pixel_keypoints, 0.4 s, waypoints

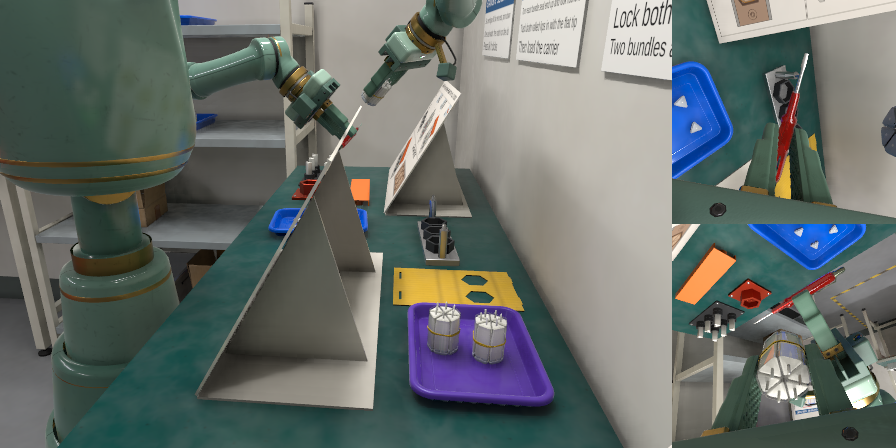R 80 -259 961, -54 51 67, -62 30 -73, 36. L 22 -179 1001, 72 68 10, 56 -49 -67, 12. Base. Camera 360, -1 -94 -33

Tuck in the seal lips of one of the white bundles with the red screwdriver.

R620217408580304397575307423 L466300500513360504507369496 B500500500
